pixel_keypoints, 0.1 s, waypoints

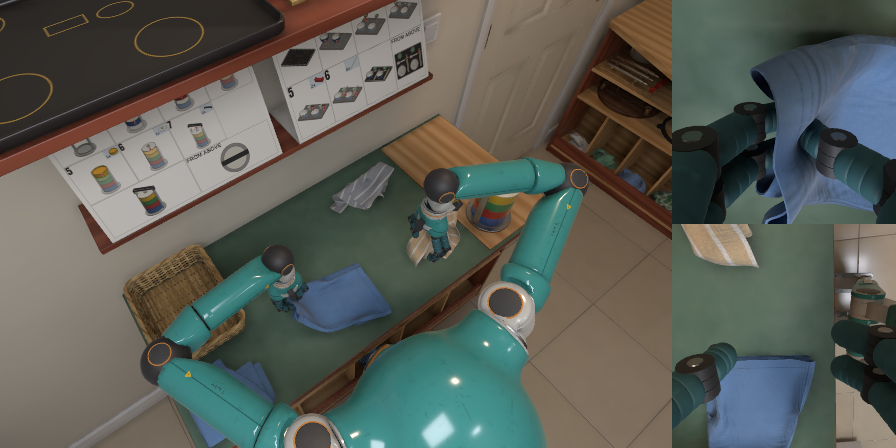R 225 50 1098, 3 55 83, 54 69 -48, 55, tips 0 -37 145, 12 35 146, -12 36 146. L -123 211 1163, 2 55 83, 84 -47 29, 0, tips 0 15 143, 12 0 145, -12 1 145. Base. Camera 1148, -3 -56 -83

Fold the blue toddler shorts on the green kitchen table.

R595487501577511502598546498i500500500m500500500 L453577489464602492455611491t500470483i500523485m500524484 B500500500
